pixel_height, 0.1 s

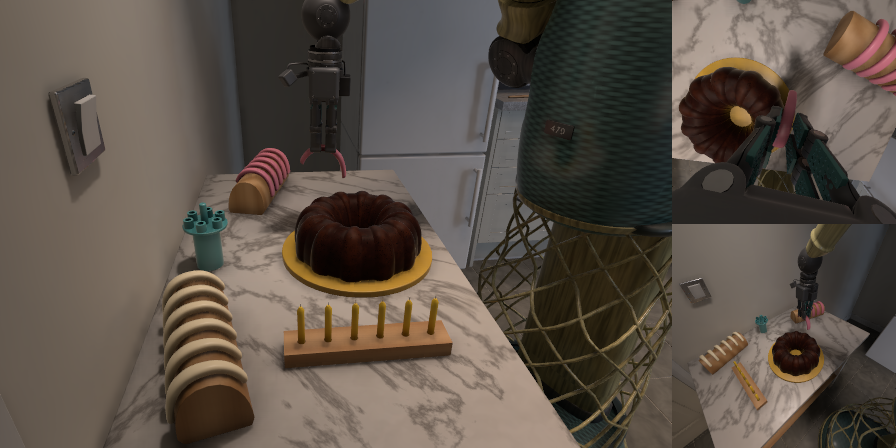R -21 261 866, -2 100 1, 1 -1 100, 18. Base. Camera 462, 1 46 89, 100 -2 0

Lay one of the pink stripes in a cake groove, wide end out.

R349146199500495499496 B500500500
